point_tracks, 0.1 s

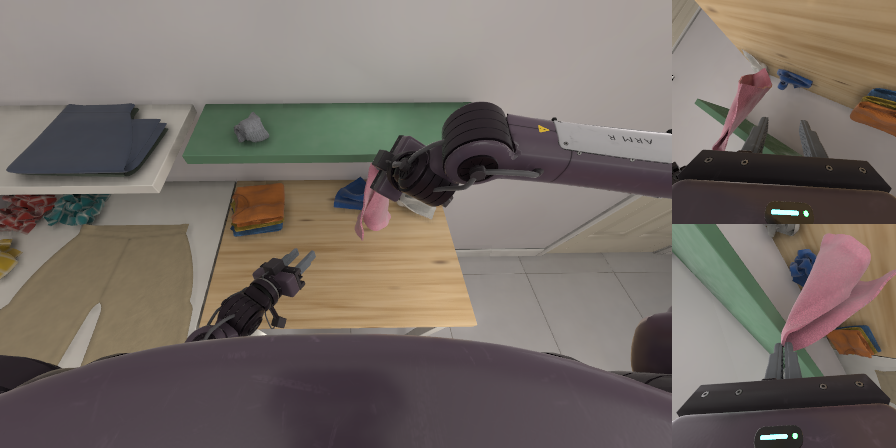R 101 -135 550, -16 -33 93, -47 85 22, 2. L -86 80 636, 48 -47 74, -85 -5 52, 44. Base. Head 0 58. Camera 801, 0 -53 -85
0: (402.1, 169.5, 0.438)
1: (382.6, 158.1, 0.548)
2: (377.5, 167.2, 0.553)
10: (270.4, 284.7, 0.547)
11: (292.2, 252.7, 0.652)
12: (311.6, 255.5, 0.619)
base: (0.000, 0.000, 0.000)
head: (-0.001, 1.013)

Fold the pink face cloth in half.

0: (395.0, 167.6, 0.439)
1: (378.0, 156.7, 0.549)
2: (373.0, 165.1, 0.553)
10: (279.2, 286.3, 0.556)
11: (297.8, 252.5, 0.659)
12: (318.2, 257.3, 0.630)
